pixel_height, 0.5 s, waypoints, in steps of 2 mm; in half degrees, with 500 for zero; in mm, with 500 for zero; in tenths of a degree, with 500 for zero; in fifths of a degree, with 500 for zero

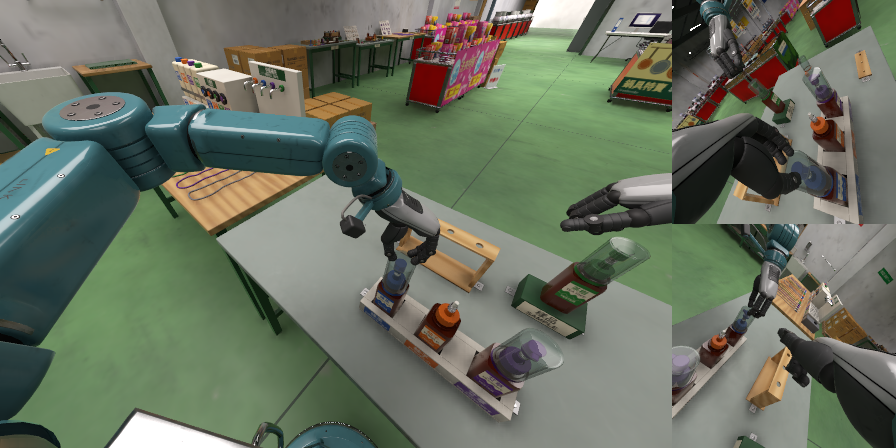R 379 249 210, 0 100 0, -68 0 73, 0, tips 65 96 80, 22 54 79, 5 54 83. L 125 328 251, 0 100 0, -100 0 0, 22, tips 15 -27 124, 24 -65 125, 6 -63 124. Base. Head 12 45. Camera 1342, 0 70 71, 100 0 0

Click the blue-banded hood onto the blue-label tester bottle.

R596243546500500500500t500500500i500500500m500500500 L395245519500497500499t500499501i500500500m500498501 B500500500
